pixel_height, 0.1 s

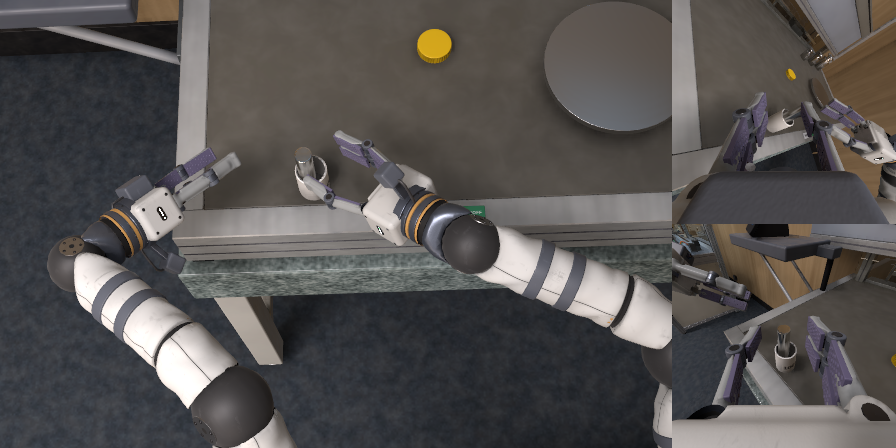R -65 1095 481, -73 34 60, 63 0 77, 58. L -221 1105 490, 65 33 69, 63 -73 -25, 44. Camera 1247, -5 94 34, 100 6 0

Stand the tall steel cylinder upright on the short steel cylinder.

R334166158500500500500 L216165142500500500500
